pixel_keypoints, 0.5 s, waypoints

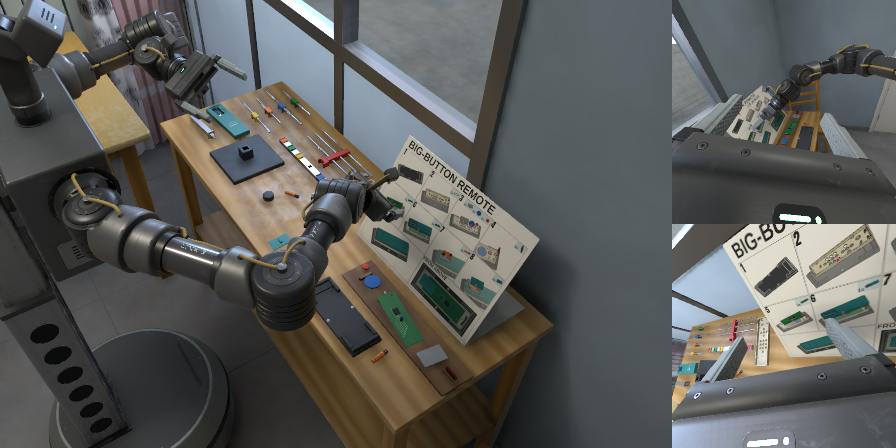R 104 -66 1364, 40 -7 91, 68 70 -24, 110. L -236 -269 1238, 80 47 -37, -57 79 -22, 110. Base. Camera 1133, 0 -70 -71

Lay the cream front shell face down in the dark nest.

R512375606507387604540432590 L348276500 B500500500
